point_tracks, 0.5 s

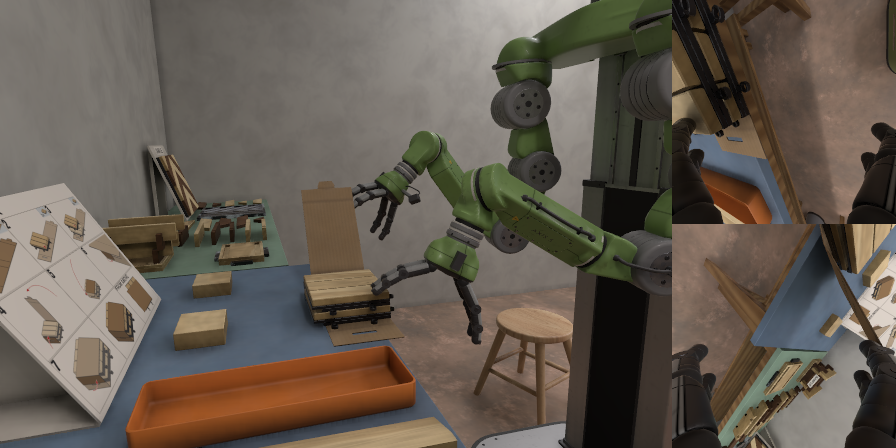R 67 -9 1073, -67 74 0, -48 -43 -76, 126, tips 18 -88 138, 18 87 138, -18 88 138, -18 -88 138. L 155 165 747, -43 90 9, 90 43 -3, 126, tips 18 96 131, 18 -97 132, -18 -96 133, -18 95 133. Base. Camera 1125, -4 -98 -19
0: (392.6, 184.7, 1.073)
1: (372.9, 231.4, 1.129)
2: (348.0, 206.3, 1.017)
3: (0.018, -0.088, 0.138)
4: (0.018, 0.087, 0.138)
5: (-0.018, 0.088, 0.138)
6: (-0.018, -0.088, 0.138)
10: (452.3, 255.8, 0.736)
11: (459.0, 333.8, 0.745)
12: (384.7, 297.7, 0.749)
13: (0.018, 0.096, 0.131)
14: (0.018, -0.097, 0.132)
15: (-0.018, -0.096, 0.133)
16: (-0.018, 0.095, 0.133)
base: (0.000, 0.000, 0.000)

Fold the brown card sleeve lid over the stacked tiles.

0: (390.1, 165.6, 0.969)
1: (359.8, 212.4, 1.032)
2: (346.1, 189.9, 0.898)
4: (0.018, 0.089, 0.137)
10: (452.1, 256.0, 0.736)
11: (459.0, 334.0, 0.745)
12: (384.7, 298.3, 0.749)
14: (0.018, -0.096, 0.132)
15: (-0.018, -0.097, 0.132)
16: (-0.018, 0.096, 0.132)
